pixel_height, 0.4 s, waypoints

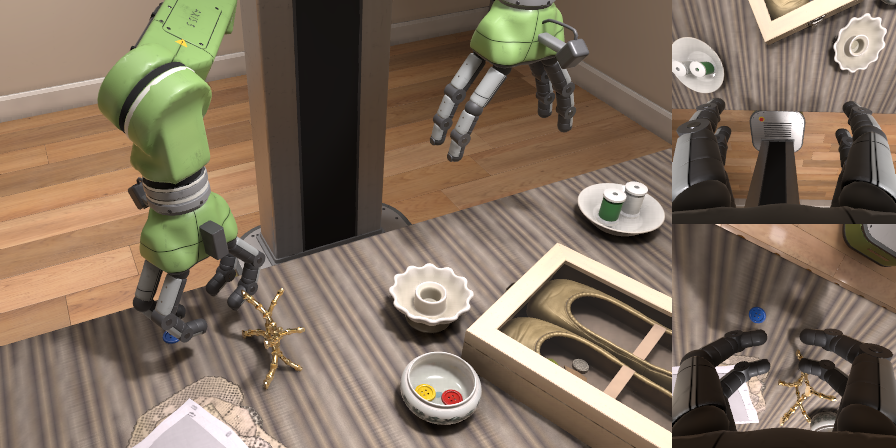R -139 530 507, 7 100 -5, 67 -1 74, 32, tips 18 -24 131, 18 24 130, -18 24 130, -18 -24 130. L 190 395 669, 0 100 0, -91 0 -41, 126, tips 18 74 147, 18 -74 147, -18 -74 147, -18 74 147. Camera 562, 0 63 78, 100 0 0

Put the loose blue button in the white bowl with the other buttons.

R194318031506487507501t500500500i500500500m500500500r500500500 L502127166
